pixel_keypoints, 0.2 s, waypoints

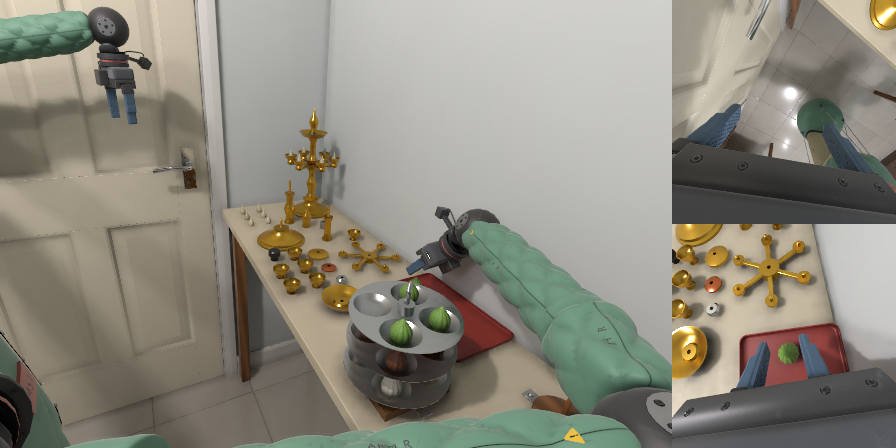R 206 108 903, -39 46 79, 84 -16 51, 40. L -567 -287 964, -6 91 40, 73 32 -60, 110. Base. Camera 521, 6 -91 -40

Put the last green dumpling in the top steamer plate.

R610551514 L281265501 B500500500
